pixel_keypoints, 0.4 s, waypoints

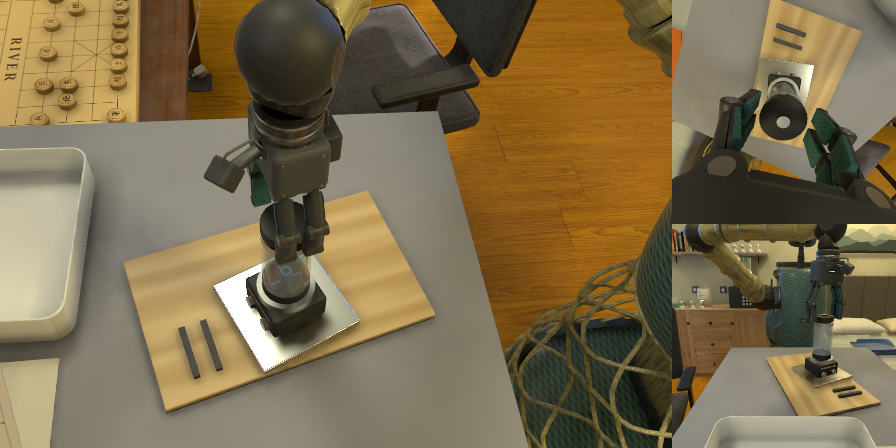R -53 -6 744, -7 57 82, -38 -77 51, 68. Camera 813, 7 -58 -81

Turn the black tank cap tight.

R452379500461529506439453495
